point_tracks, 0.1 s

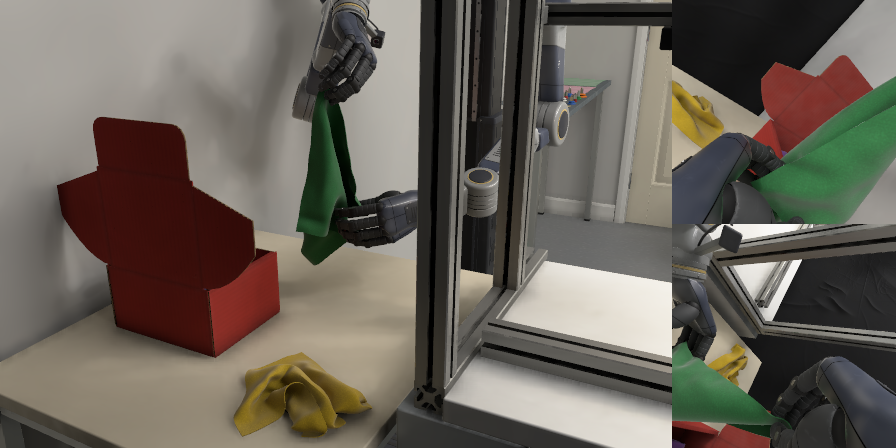R -11 -212 1106, -59 80 -10, 63 37 -68, 1, tips 15 42 122, 21 56 124, 4 59 124, -12 55 122, -28 57 109. L 18 -22 1181, -89 5 45, 41 -33 85, 30, tips 15 -24 124, 21 -69 125, 4 -69 125, -13 -70 122, -28 -72 110. Base. Camera 549, -3 -94 -34
0: (371.0, 36.5, 1.119)
1: (324.3, 91.9, 1.113)
2: (332.3, 95.0, 1.099)
3: (0.015, 0.042, 0.122)
4: (0.021, 0.056, 0.124)
5: (0.004, 0.059, 0.124)
6: (-0.012, 0.055, 0.122)
7: (-0.028, 0.057, 0.109)
10: (410.2, 206.0, 1.127)
11: (351.1, 205.9, 1.202)
12: (339.6, 214.8, 1.160)
13: (0.015, -0.024, 0.124)
14: (0.021, -0.069, 0.125)
15: (0.004, -0.069, 0.125)
16: (-0.013, -0.070, 0.122)
17: (-0.028, -0.072, 0.110)
base: (0.000, 0.000, 0.000)

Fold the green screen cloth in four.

0: (371.0, 36.4, 1.119)
1: (324.5, 91.9, 1.113)
2: (332.2, 94.9, 1.100)
3: (0.015, 0.043, 0.121)
4: (0.021, 0.055, 0.124)
5: (0.004, 0.060, 0.124)
